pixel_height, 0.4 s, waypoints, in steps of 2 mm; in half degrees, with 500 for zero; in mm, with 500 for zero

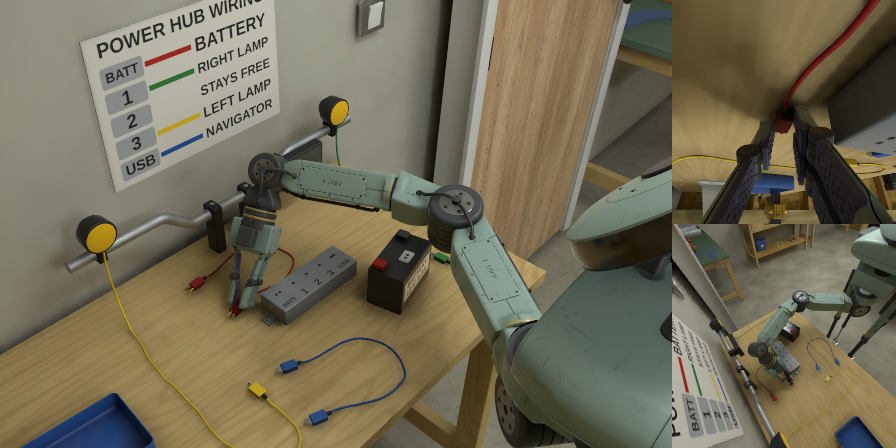R -180 945 959, -23 79 -57, 93 0 -38, 18. Camera 1823, 0 62 78, 100 0 0

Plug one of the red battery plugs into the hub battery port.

R238295439500499500515
